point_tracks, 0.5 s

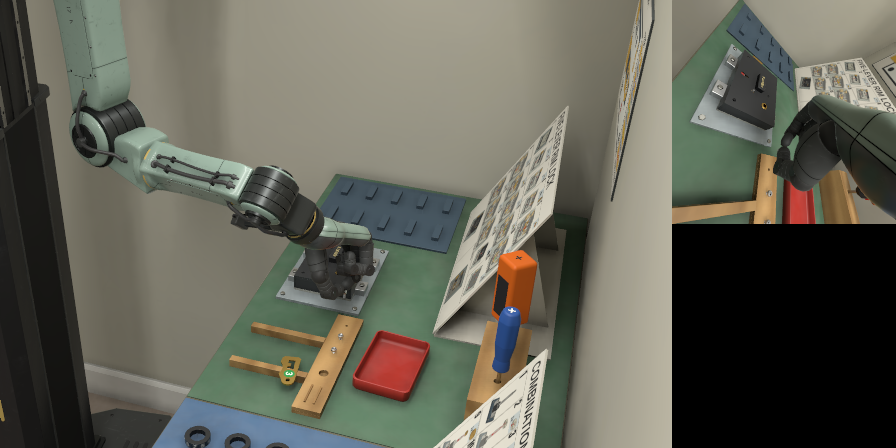R 17 114 1442, 21 91 37, 64 -41 65, 0, tips 23 44 129, 25 66 131, 8 54 75, -13 52 67. Base. Camera 899, 4 -86 -52
0: (329.5, 226.2, 1.398)
1: (341.3, 294.9, 1.435)
2: (349.0, 289.2, 1.448)
3: (0.023, 0.044, 0.129)
4: (0.025, 0.066, 0.131)
5: (0.008, 0.054, 0.075)
6: (-0.013, 0.052, 0.067)
base: (0.000, 0.000, 0.000)

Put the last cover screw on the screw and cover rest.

0: (333.0, 252.0, 1.392)
1: (343.4, 321.1, 1.427)
2: (351.5, 315.6, 1.440)
3: (0.023, 0.050, 0.126)
4: (0.026, 0.060, 0.128)
5: (0.008, 0.054, 0.076)
